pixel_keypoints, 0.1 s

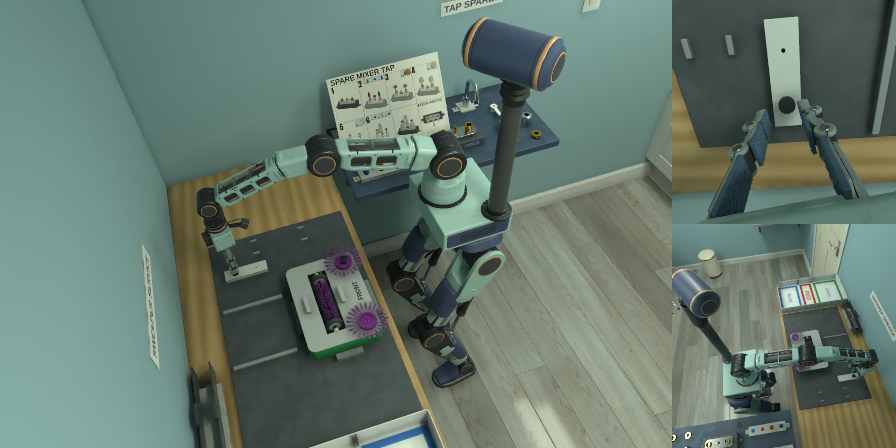R -337 125 1833, 9 66 74, 45 64 -62, 38. Base. Camera 1490, -10 -66 -74

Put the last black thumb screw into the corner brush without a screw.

R388526505 B500500500
